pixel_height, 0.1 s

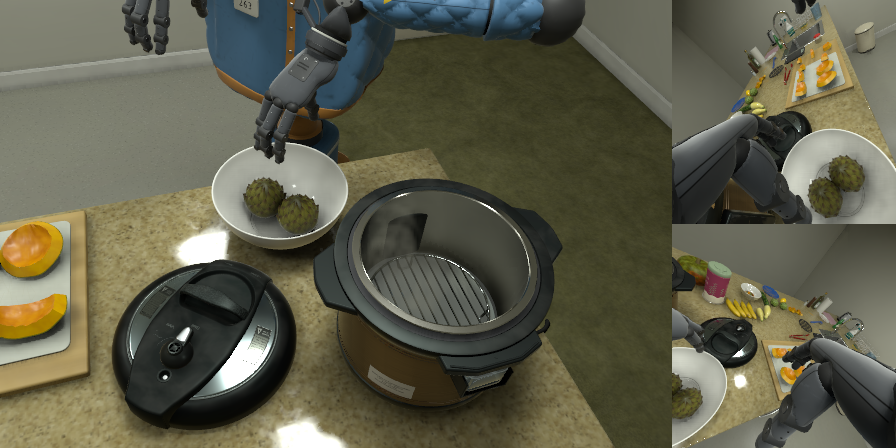R -220 452 785, 0 100 0, -47 0 -88, 96, tips 17 -13 122, 29 106 124, 6 107 125, -18 107 121. L -46 581 704, -1 100 0, 66 0 75, 96, tips 17 11 122, 29 -104 124, 6 -105 125, -18 -105 121. Camera 824, 4 76 65, 100 -5 0

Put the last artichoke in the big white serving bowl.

done
